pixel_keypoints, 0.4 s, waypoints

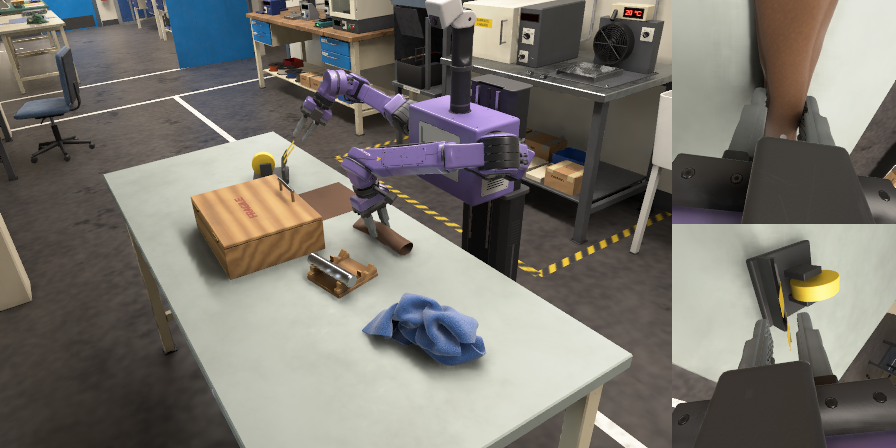R -119 -300 1809, -56 75 36, -83 -45 -33, 25. L 118 11 1473, 28 77 57, 82 -50 27, 32. Base. Camera 1644, -8 -87 -48

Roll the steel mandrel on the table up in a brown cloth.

R483322500 L532457504552499505533518503 B500500500
